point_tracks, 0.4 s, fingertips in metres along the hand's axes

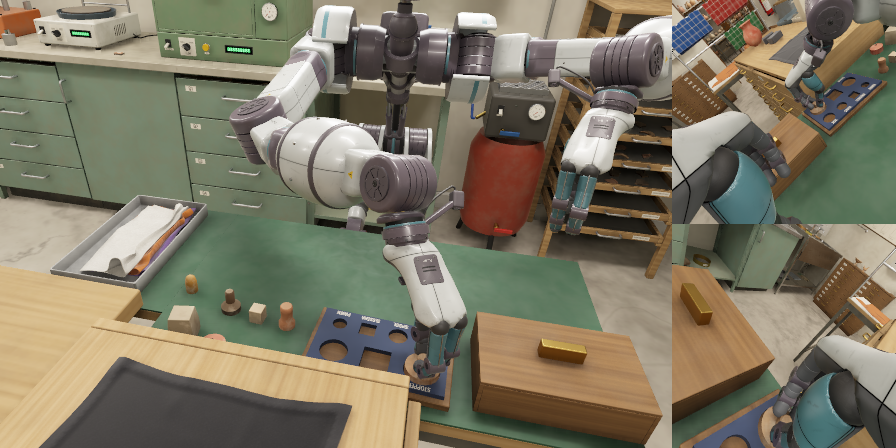R 132 188 691, -3 85 52, 28 51 -82, 7, tips 21 43 153, 30 70 154, 6 72 154. L 379 -19 786, -2 85 52, 47 -45 76, 49, tips 21 -23 153, 30 -93 155, 6 -93 155. Camera 576, 3 -85 -53
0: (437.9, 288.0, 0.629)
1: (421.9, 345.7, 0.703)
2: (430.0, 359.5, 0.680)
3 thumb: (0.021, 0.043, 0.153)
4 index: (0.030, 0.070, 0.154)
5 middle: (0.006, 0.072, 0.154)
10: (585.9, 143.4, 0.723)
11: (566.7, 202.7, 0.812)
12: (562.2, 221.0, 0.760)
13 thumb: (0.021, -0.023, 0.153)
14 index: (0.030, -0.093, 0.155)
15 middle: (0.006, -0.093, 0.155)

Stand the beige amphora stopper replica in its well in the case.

0: (437.9, 288.1, 0.629)
1: (421.3, 344.8, 0.704)
2: (430.6, 360.6, 0.679)
3 thumb: (0.021, 0.041, 0.153)
4 index: (0.030, 0.072, 0.154)
5 middle: (0.005, 0.073, 0.155)
10: (586.0, 143.4, 0.723)
11: (566.7, 202.7, 0.812)
12: (562.2, 221.1, 0.760)
